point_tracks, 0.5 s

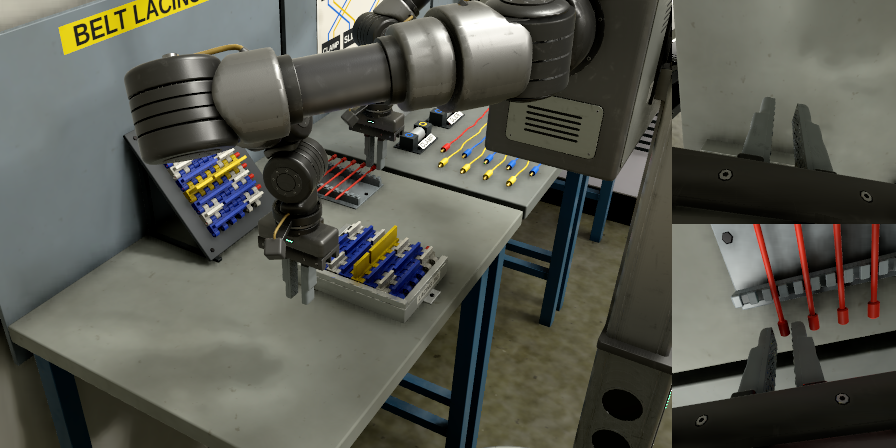R 86 -135 1652, 0 84 54, -85 -29 44, 15. L -54 101 1129, 0 84 54, -85 -29 44, 18. Base. Camera 815, 0 -84 -54
0: (375.9, 110.7, 1.587)
1: (381.3, 163.2, 1.644)
2: (367.2, 159.2, 1.660)
10: (296.8, 223.3, 1.064)
11: (288.5, 286.6, 1.137)
12: (309.4, 294.8, 1.120)
base: (0.000, 0.000, 0.000)

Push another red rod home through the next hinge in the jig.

0: (375.6, 112.4, 1.589)
1: (380.9, 164.8, 1.646)
2: (366.8, 160.7, 1.662)
10: (296.6, 223.2, 1.064)
11: (288.3, 286.5, 1.137)
12: (309.2, 294.7, 1.121)
